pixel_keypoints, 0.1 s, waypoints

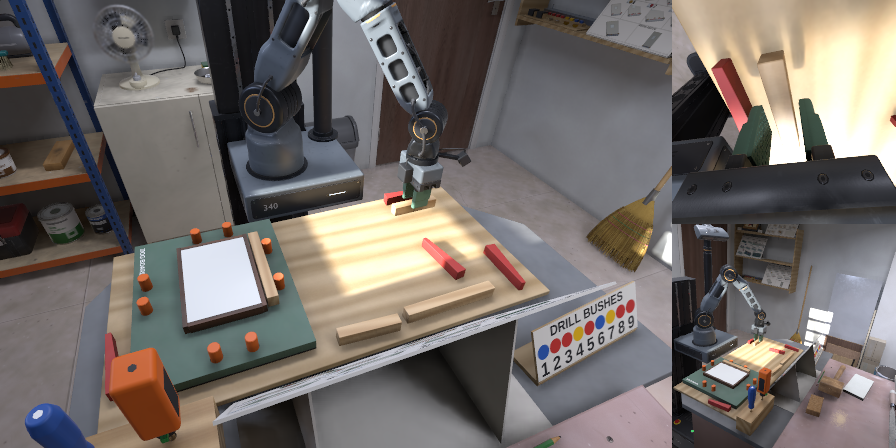R 186 -63 909, -1 78 63, 36 59 -72, 31. Base. Camera 1420, 1 -78 -63

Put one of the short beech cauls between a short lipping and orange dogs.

R585392501574454495581466508 B500500500
